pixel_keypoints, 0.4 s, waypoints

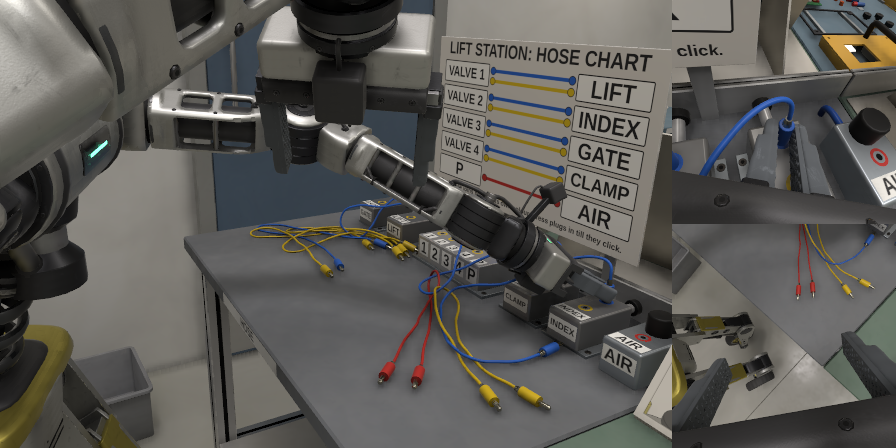R 12 -50 483, 4 63 77, 99 10 -13, 100. L 367 91 836, 88 45 17, 1 34 -94, 12. Base. Camera 431, 0 -94 -33

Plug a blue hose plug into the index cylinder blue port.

R510208500 L692539500770608491756586508 B500500500
